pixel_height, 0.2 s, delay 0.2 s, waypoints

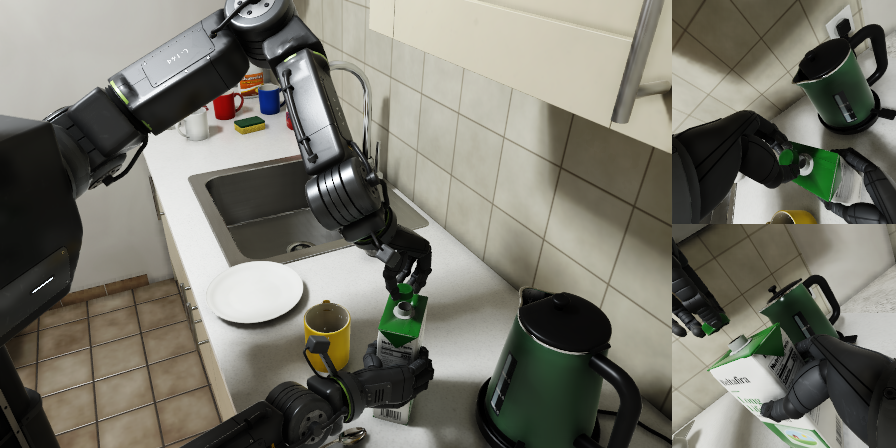R 90 576 570, 27 25 93, 96 0 -28, 54, tips 13 6 105, 18 72 105, 3 72 105, -11 72 102, -23 71 91. L 94 470 584, 0 100 0, -83 0 -56, 20, tips 13 -23 104, 17 -55 106, 4 -56 106, -10 -49 102, -23 -51 92. Camera 706, 0 53 85, 100 1 0

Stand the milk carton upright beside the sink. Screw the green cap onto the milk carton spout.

R399350129500500500485t498519498i500491499m500495499r500498500l500499500 L405294223500495500486t501483495i500510497m500506498r500499500l500500500
